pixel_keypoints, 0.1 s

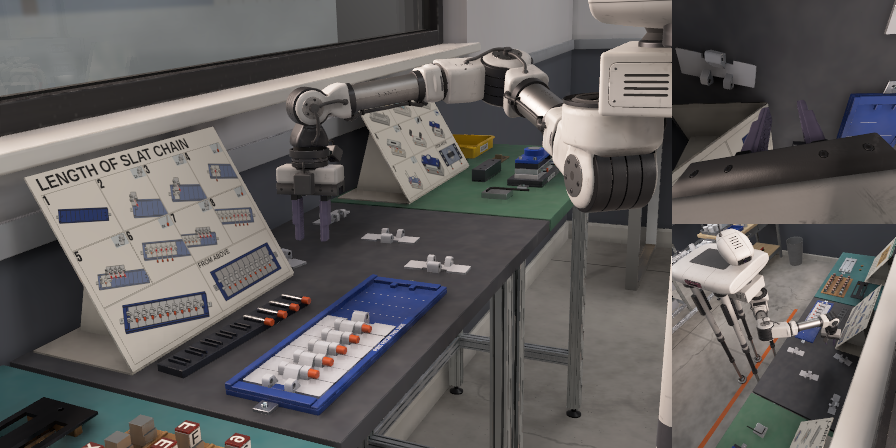R -42 17 1404, 3 98 22, 96 4 -28, 35. Base. Camera 477, -5 -96 -28

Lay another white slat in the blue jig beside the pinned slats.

R457406532448499539472504531 B500500500
